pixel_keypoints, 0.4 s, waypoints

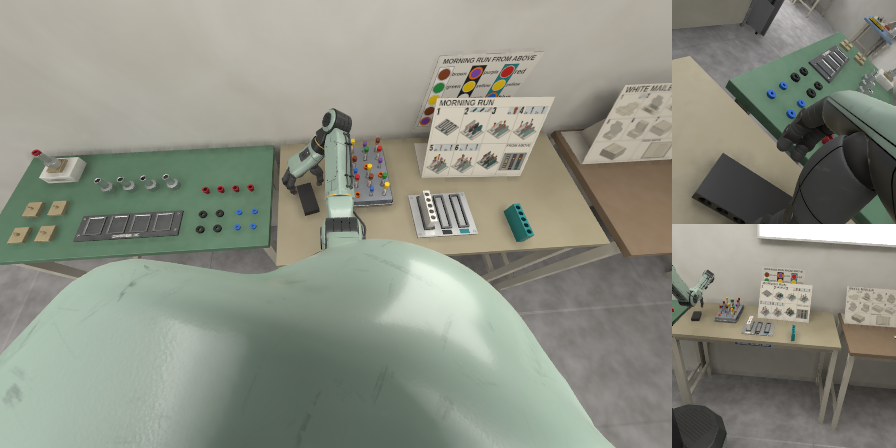R -109 -141 899, 0 44 90, -96 27 -13, 76, tips 19 8 149, 31 104 150, 8 103 150, -14 48 80. Base. Camera 853, 0 -43 -90

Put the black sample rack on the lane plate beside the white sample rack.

R467432586481454576460463578t500500500r500500500
